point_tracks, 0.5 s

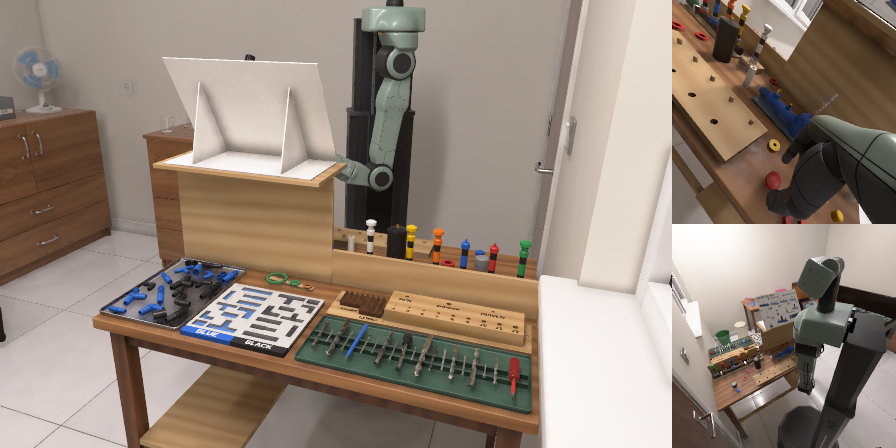R -133 -24 1762, -1 94 35, -7 35 -93, 28, tips 20 23 149, 19 89 150, 8 52 89, -14 48 79. Base. Camera 642, 2 -94 -35
0: (295.3, 182.0, 1.720)
1: (296.9, 213.6, 1.784)
2: (294.9, 218.3, 1.739)
3: (0.020, 0.023, 0.149)
4: (0.019, 0.089, 0.150)
5: (0.008, 0.052, 0.089)
6: (-0.014, 0.048, 0.079)
base: (0.000, 0.000, 0.000)

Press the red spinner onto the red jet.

0: (295.5, 186.5, 1.725)
1: (296.8, 218.1, 1.786)
2: (295.0, 222.3, 1.748)
3: (0.019, 0.028, 0.149)
4: (0.019, 0.084, 0.150)
